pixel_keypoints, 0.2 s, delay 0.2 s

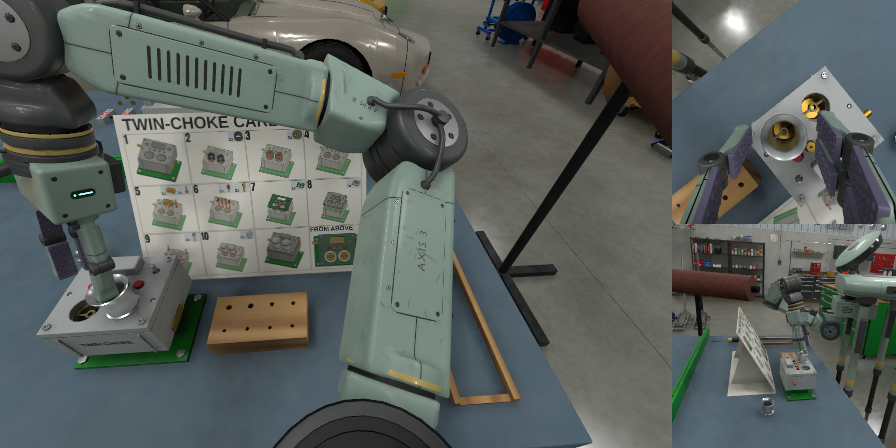R -292 58 345, -19 86 48, -82 -40 40, 56. Base. Head 13 45. Camera 1335, 0 -71 -70

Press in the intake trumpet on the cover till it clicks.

R186463429276601520246555519 B500500500
